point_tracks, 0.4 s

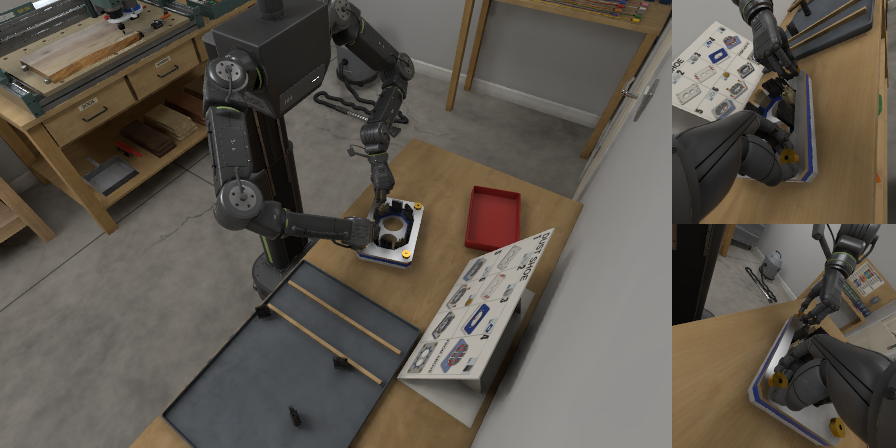R 80 56 1196, 5 64 77, 35 -73 58, 17, tips 14 24 104, 20 53 106, 5 54 105, -8 34 48, -18 34 43. L 136 -88 1310, 5 63 78, -24 -75 62, 16, tips 12 -25 104, 20 -53 105, 5 -55 105, -8 -34 48, -18 -33 44. Base. Camera 1873, -5 -63 -78
0: (362.1, 215.6, 1.103)
1: (360.2, 246.9, 1.185)
2: (364.1, 237.4, 1.206)
3: (0.014, 0.024, 0.104)
4: (0.020, 0.053, 0.106)
5: (0.005, 0.054, 0.105)
6: (-0.008, 0.034, 0.048)
7: (-0.018, 0.034, 0.043)
10: (378.5, 168.5, 1.217)
11: (375.4, 191.7, 1.321)
12: (378.8, 199.7, 1.299)
13: (0.012, -0.025, 0.104)
14: (0.020, -0.053, 0.105)
15: (0.005, -0.055, 0.105)
16: (-0.008, -0.034, 0.048)
17: (-0.018, -0.033, 0.044)
base: (0.000, 0.000, 0.000)

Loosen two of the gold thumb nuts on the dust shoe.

0: (362.5, 215.8, 1.102)
1: (362.8, 245.0, 1.188)
2: (362.0, 239.1, 1.202)
3: (0.013, 0.040, 0.099)
4: (0.018, 0.043, 0.103)
5: (0.005, 0.044, 0.102)
6: (-0.009, 0.036, 0.047)
7: (-0.018, 0.035, 0.043)
10: (378.6, 168.2, 1.216)
11: (375.2, 193.7, 1.315)
12: (379.8, 197.4, 1.303)
13: (0.015, -0.041, 0.099)
14: (0.018, -0.044, 0.102)
15: (0.005, -0.045, 0.102)
16: (-0.009, -0.034, 0.048)
17: (-0.017, -0.034, 0.043)
